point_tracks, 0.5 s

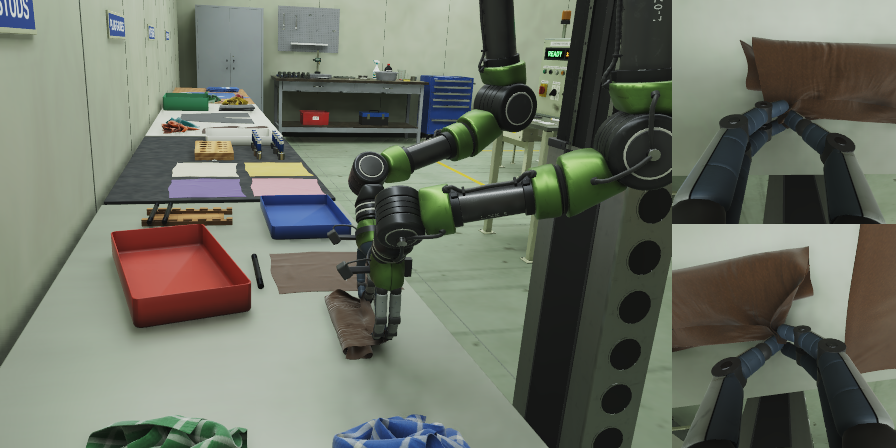R 64 136 1180, -3 96 29, -11 -29 95, 0, tips 0 -9 145, 12 2 147, -12 3 147. L 81 184 1021, -3 96 28, -10 -28 95, 0, tips 0 8 145, 12 -4 147, -12 -3 147. Base. Camera 1316, 4 -96 -29
0: (370.1, 233.8, 1.145)
1: (367.8, 292.8, 1.170)
2: (366.2, 288.8, 1.189)
3: (0.000, -0.009, 0.145)
4: (0.012, 0.002, 0.147)
5: (-0.012, 0.003, 0.147)
10: (385.8, 264.1, 0.987)
11: (380.7, 326.5, 1.031)
12: (382.7, 331.7, 1.012)
13: (0.000, 0.008, 0.145)
14: (0.012, -0.004, 0.147)
15: (-0.012, -0.003, 0.147)
base: (0.000, 0.000, 0.000)

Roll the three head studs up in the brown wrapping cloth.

0: (370.7, 236.8, 1.147)
1: (368.4, 295.7, 1.172)
2: (366.8, 291.5, 1.191)
3: (0.000, 0.013, 0.133)
4: (0.012, -0.016, 0.137)
5: (-0.012, -0.015, 0.137)
10: (387.0, 267.6, 0.989)
11: (381.8, 329.6, 1.033)
12: (383.9, 335.0, 1.013)
13: (0.000, -0.015, 0.133)
14: (0.012, 0.013, 0.138)
15: (-0.012, 0.016, 0.137)
